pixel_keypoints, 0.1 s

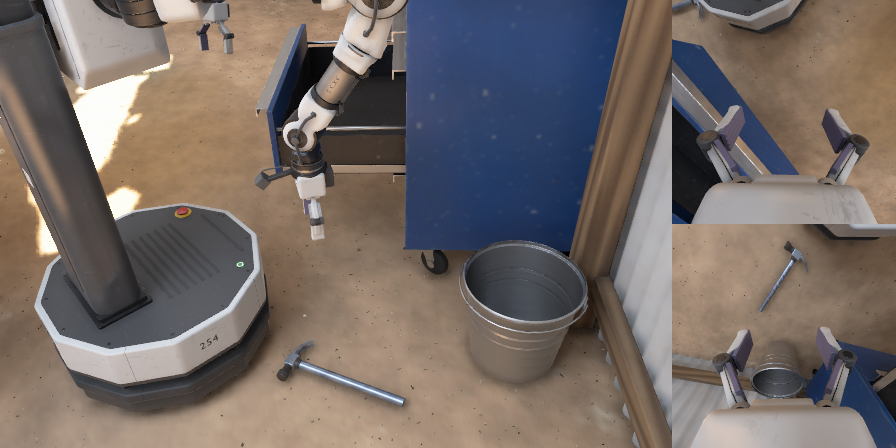R -46 -2 1235, 6 80 60, -21 -57 79, 81. L -337 -484 1677, 1 91 41, -75 -27 60, 96. Camera 1237, -7 -79 -61

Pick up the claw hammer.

R472444513479536514477496510 L376176500368240500394246500
